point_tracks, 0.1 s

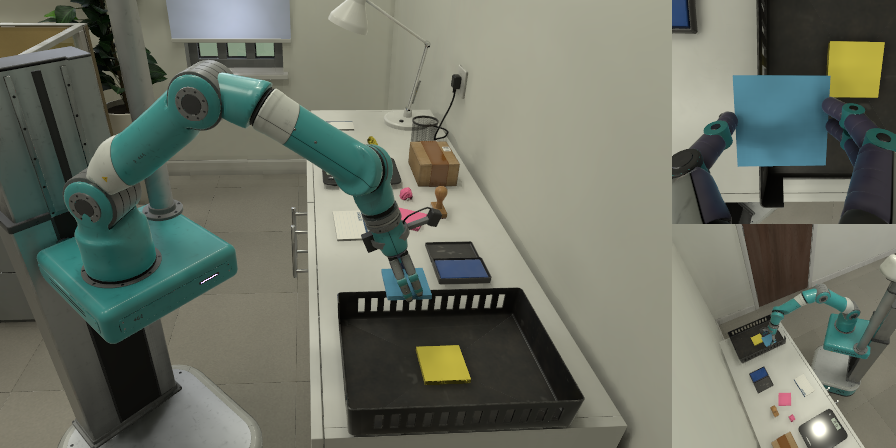R 125 96 875, 37 78 50, 11 50 -86, 68, tips 0 -44 122, 10 36 123, -10 40 123. Camera 1460, 1 -84 -54
0: (384.7, 224.0, 0.815)
1: (400.8, 263.6, 0.913)
2: (412.8, 293.4, 0.837)
3: (0.000, -0.044, 0.122)
4: (0.010, 0.036, 0.123)
5: (-0.010, 0.040, 0.123)

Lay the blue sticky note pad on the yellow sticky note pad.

0: (399.4, 246.0, 0.785)
1: (416.0, 287.4, 0.876)
2: (427.3, 314.5, 0.813)
3: (0.000, -0.026, 0.122)
4: (0.010, 0.020, 0.121)
5: (-0.010, 0.028, 0.123)
